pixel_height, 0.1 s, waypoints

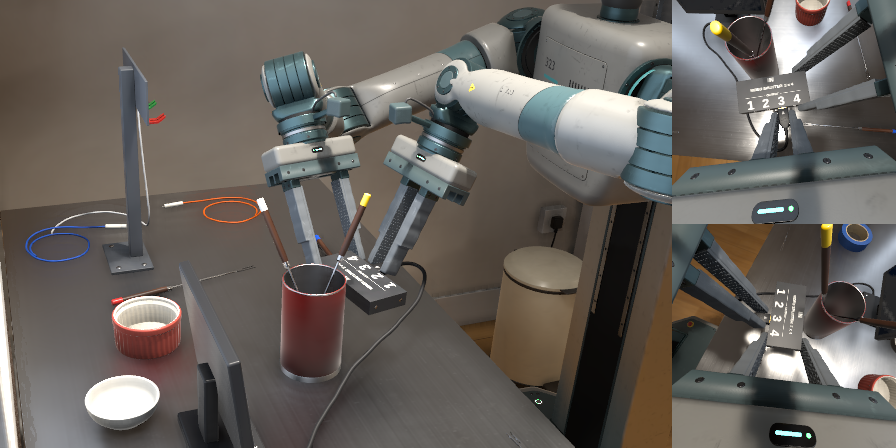R 29 552 1052, 29 84 -46, -83 -2 -56, 60. L 97 549 1045, -37 90 -23, -55 -2 83, 19. Camera 650, 2 43 90, 100 -5 0

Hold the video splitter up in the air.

R338257099501497498490 L377263102498500503481
